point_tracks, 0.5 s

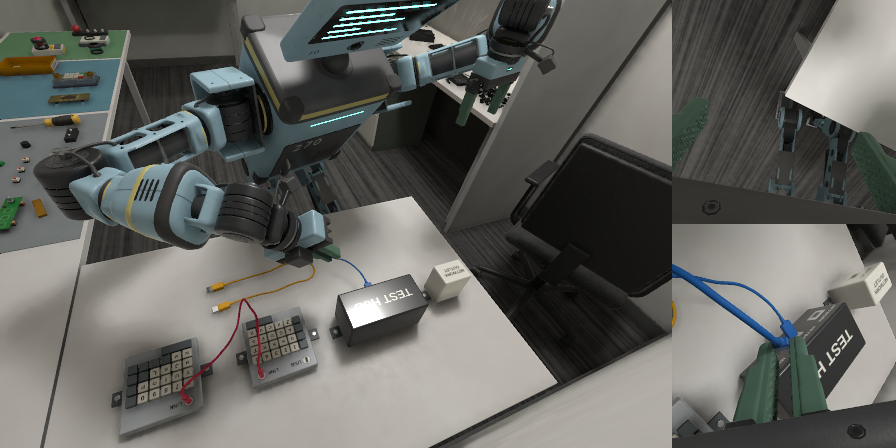R -10 57 590, 57 34 75, 81 -37 -45, 10. L 330 -257 714, -8 68 72, -81 38 -44, 110. Base. Camera 628, 8 -68 -73
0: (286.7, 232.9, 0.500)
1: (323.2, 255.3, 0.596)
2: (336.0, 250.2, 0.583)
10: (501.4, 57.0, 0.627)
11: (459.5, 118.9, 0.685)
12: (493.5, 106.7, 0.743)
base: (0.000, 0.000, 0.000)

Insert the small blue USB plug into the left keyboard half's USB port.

0: (260.4, 274.8, 0.444)
1: (304.8, 291.5, 0.541)
2: (312.8, 296.0, 0.528)
10: (501.4, 56.8, 0.627)
11: (459.5, 118.8, 0.685)
12: (493.5, 106.6, 0.743)
